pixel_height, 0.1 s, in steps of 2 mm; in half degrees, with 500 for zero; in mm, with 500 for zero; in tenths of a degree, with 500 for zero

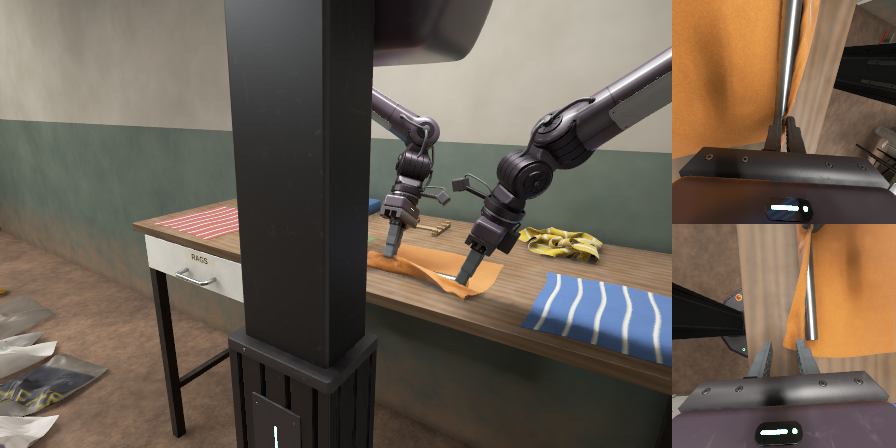R 246 297 683, -30 93 20, 55 0 83, 33. L 124 313 833, -27 89 -38, -49 -46 -74, 7. Base. Camera 1202, 0 28 96, 100 0 0

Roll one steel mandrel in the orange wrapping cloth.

R461274450492500488500 L390252445499500500499 B500500500
